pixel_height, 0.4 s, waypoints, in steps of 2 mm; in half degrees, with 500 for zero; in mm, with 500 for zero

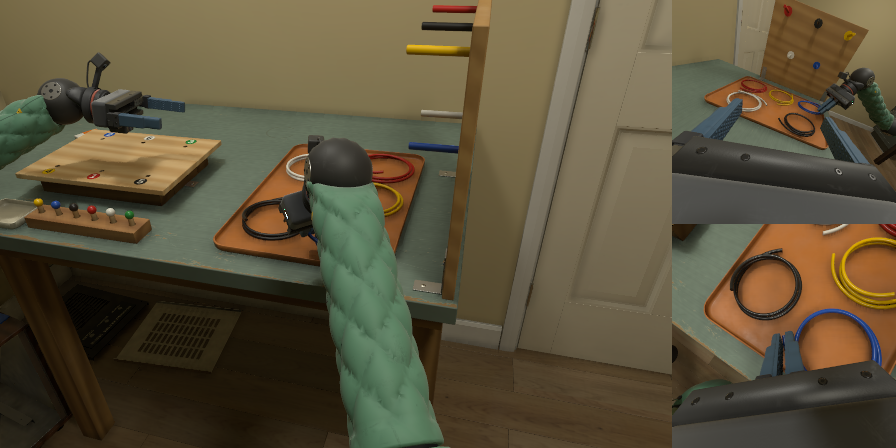R -59 451 697, -26 78 57, 89 -3 45, 5. L -335 329 925, 99 12 -10, -9 -9 -99, 110. Camera 1302, -1 54 84, 100 3 0

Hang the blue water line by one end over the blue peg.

R345154482515529457495 L166113486500500500500
